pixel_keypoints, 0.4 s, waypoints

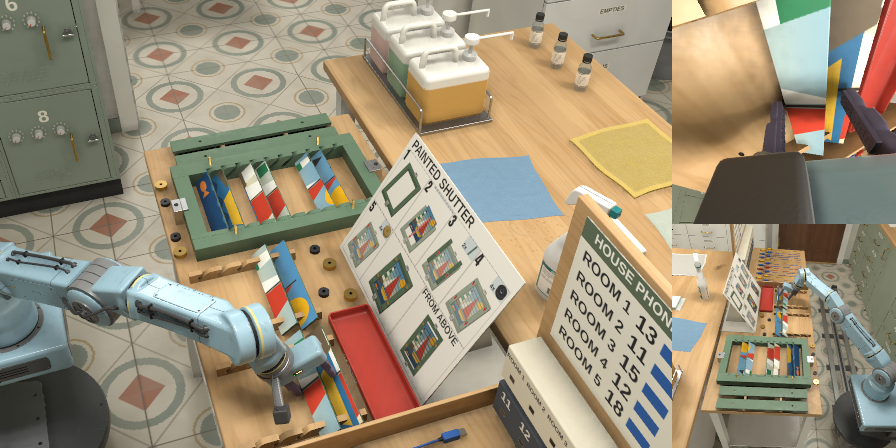R -65 285 1338, 38 59 71, 87 -50 -5, 57. Base. Camera 1968, 2 -74 -67

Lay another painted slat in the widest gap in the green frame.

R428702506453757507487720500 B500500500
